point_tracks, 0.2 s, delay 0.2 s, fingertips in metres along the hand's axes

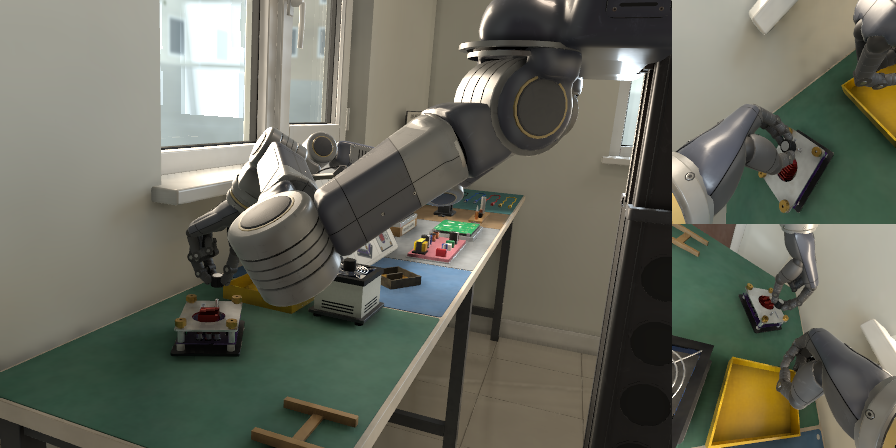R -127 60 1087, -11 98 14, -69 3 -73, 0, tips 16 40 106, 19 51 108, 7 44 68, -10 41 60, -21 40 55. L -196 86 934, -5 98 18, 92 12 -36, 13, tips 15 -32 124, 24 -60 125, 6 -61 125, -10 -43 56, -22 -41 51. Base. Camera 386, 5 -98 -21
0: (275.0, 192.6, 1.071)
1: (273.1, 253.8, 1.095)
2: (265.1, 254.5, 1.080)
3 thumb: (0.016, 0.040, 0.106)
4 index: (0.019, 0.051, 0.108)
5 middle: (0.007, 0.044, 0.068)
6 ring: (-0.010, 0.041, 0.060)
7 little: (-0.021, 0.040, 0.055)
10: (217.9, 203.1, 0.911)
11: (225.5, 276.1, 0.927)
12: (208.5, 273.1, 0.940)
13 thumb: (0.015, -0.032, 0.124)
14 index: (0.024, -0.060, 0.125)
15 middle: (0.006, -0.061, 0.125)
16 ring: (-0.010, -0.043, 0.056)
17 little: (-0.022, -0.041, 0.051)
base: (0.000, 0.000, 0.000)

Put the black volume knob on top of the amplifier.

0: (274.9, 192.6, 1.071)
1: (273.0, 253.8, 1.095)
2: (265.0, 254.5, 1.080)
3 thumb: (0.017, 0.041, 0.105)
4 index: (0.019, 0.049, 0.107)
7 little: (-0.021, 0.041, 0.054)
10: (217.2, 213.6, 0.923)
11: (221.6, 286.0, 0.933)
12: (211.4, 284.6, 0.941)
13 thumb: (0.017, -0.054, 0.116)
14 index: (0.022, -0.050, 0.121)
15 middle: (0.006, -0.051, 0.121)
17 little: (-0.021, -0.041, 0.051)
